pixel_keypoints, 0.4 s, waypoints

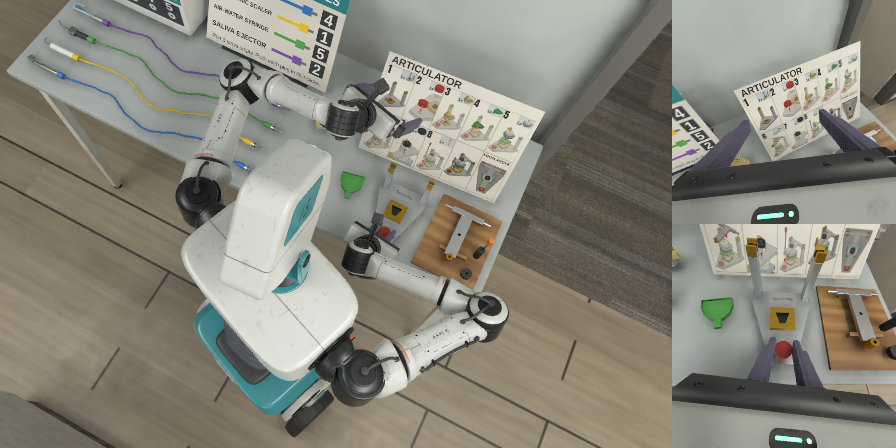R 132 17 1483, 33 -23 92, 83 54 -16, 31. L 142 -284 1330, 50 -28 82, 73 65 -21, 128. Base. Camera 1426, 5 -36 -93

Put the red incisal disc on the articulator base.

R536528507544508504551513508 L536331500 B500500500
